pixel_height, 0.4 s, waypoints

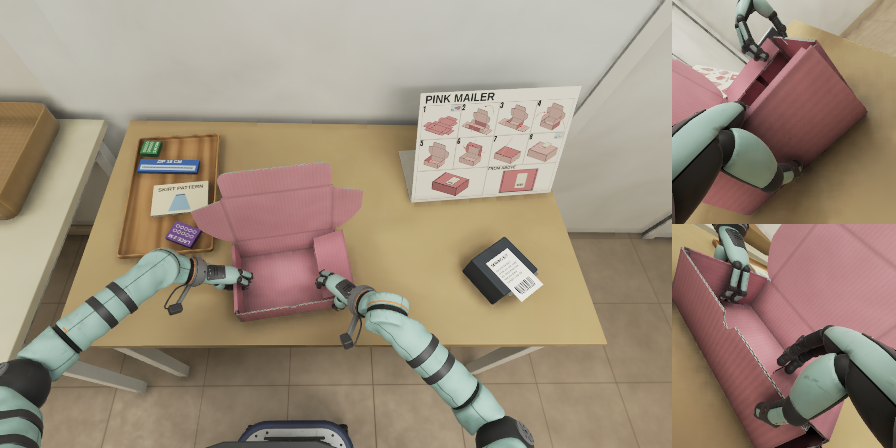R 12 824 281, -24 97 9, -56 -22 80, 44, tips 12 11 104, 18 68 105, 4 68 105. L -202 878 318, 21 98 5, -96 22 -20, 7, tips 13 -30 102, 17 -48 103, 3 -51 103. Base. Camera 897, 3 87 49, 100 -4 0

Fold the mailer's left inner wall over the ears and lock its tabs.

R327294072500500500503t500499500i500501500m499502500 L239285018500500500493t501489497i501502499m500500500 B500500500
